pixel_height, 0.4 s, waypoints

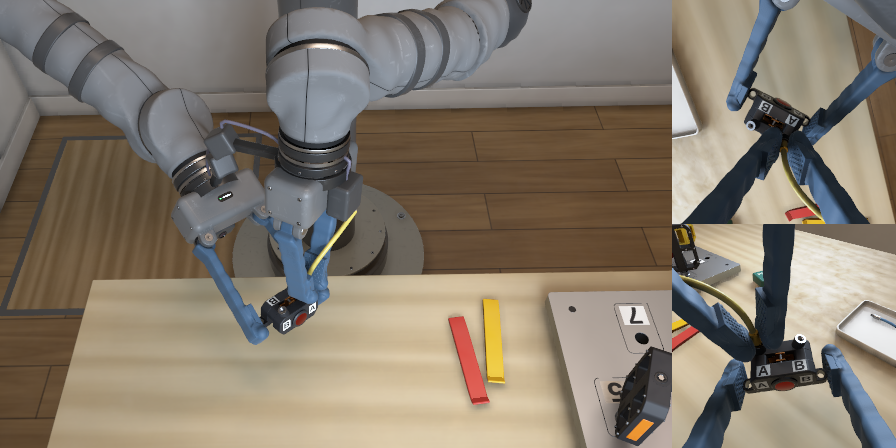R -65 612 365, 54 44 -72, -73 -18 -66, 72. L -39 571 373, -8 98 -19, 46 20 86, 6. Camera 698, -1 78 62, 100 2 0

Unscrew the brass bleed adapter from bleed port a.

R285308087499500500490 L306282128502469506515
